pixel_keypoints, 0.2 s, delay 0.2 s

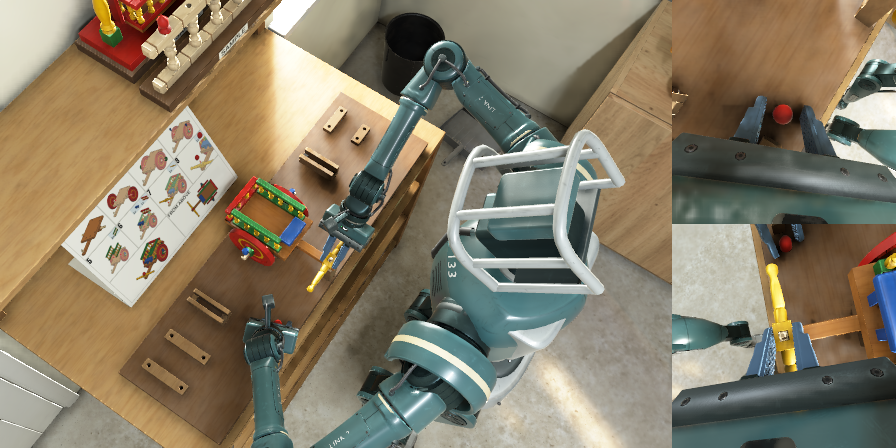R -12 81 1526, -37 76 54, -83 -53 16, 21. L -135 230 1537, 5 -12 99, 97 23 -2, 42. Base. Camera 1547, 7 -40 -92

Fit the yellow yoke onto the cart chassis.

R514492500497554501490548499 L433669500 B500500500
